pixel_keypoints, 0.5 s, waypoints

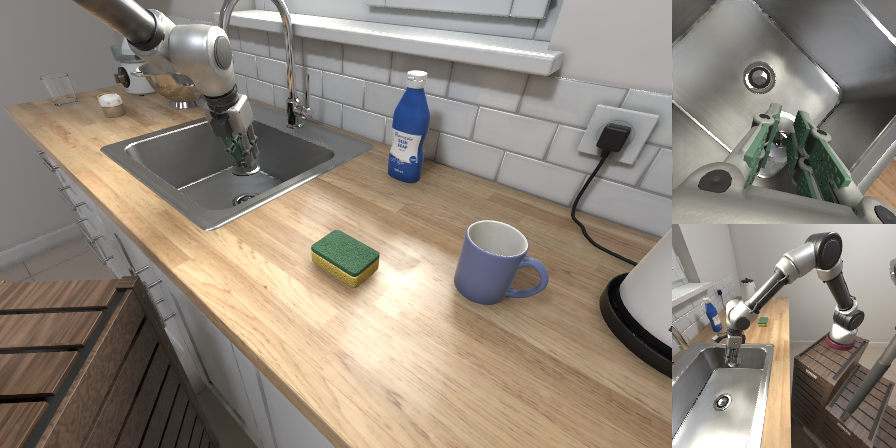R -211 -162 801, 8 56 82, 96 16 -21, 19. Camera 1297, 0 -80 -60

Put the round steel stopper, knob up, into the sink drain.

R413377701422425676428427682
